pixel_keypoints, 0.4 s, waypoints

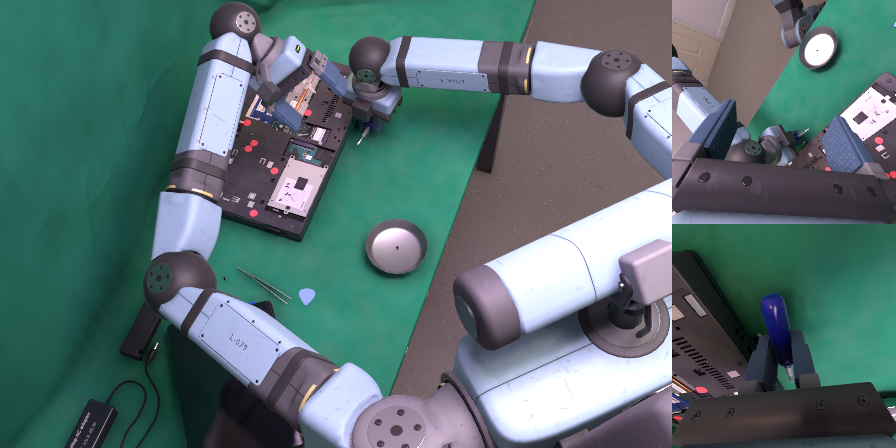R 68 -193 1768, 5 49 87, 87 41 -28, 19. L -32 -192 1514, 69 60 40, -70 45 55, 94. Camera 2236, -4 -49 -87

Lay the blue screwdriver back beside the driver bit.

R535292509531348507541353510 L424242500455345500504289500
